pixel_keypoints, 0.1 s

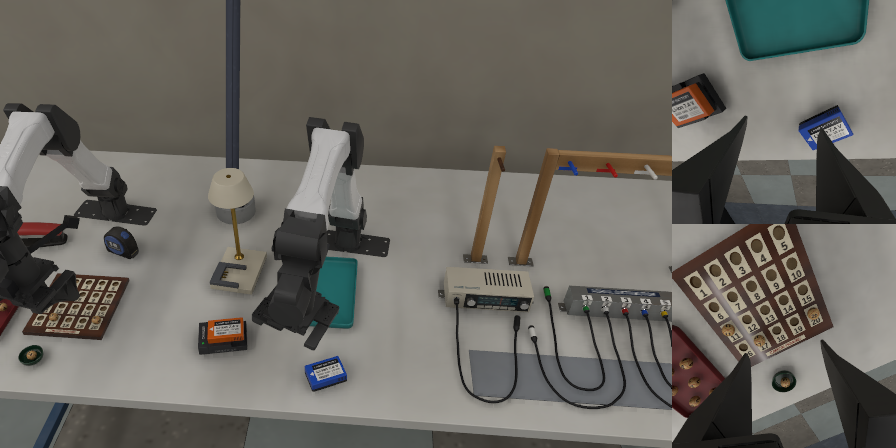R -549 133 1186, 10 74 67, 94 15 -31, 75. L -61 183 1136, -14 74 66, 90 38 -24, 75. Camera 975, 1 -76 -65

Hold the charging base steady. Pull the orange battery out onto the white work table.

R213545496225601500258619490 L471579509480662504440625508
